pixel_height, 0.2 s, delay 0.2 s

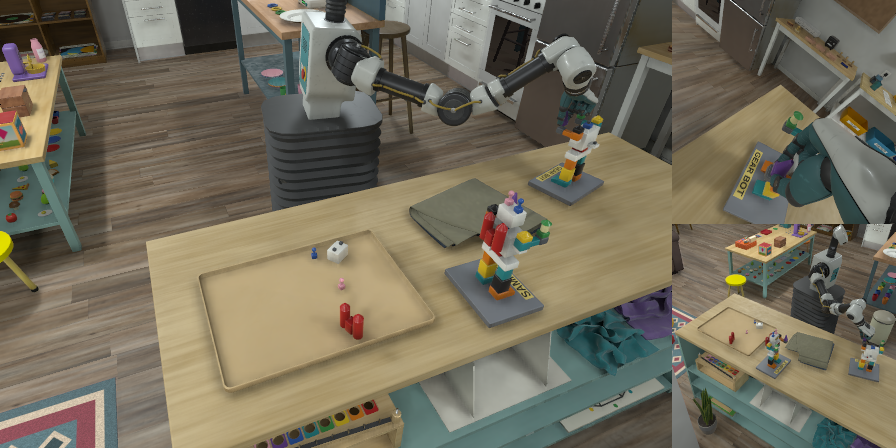R 660 604 1256, -7 99 13, 81 -2 58, 6, tips 15 33 124, 15 63 125, 7 45 63, -10 43 56, -22 42 51. Base. Camera 833, 0 62 79, 100 1 0

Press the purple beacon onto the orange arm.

R562121223500500500494t501513496i502486495r500499500l500500500 B500500500
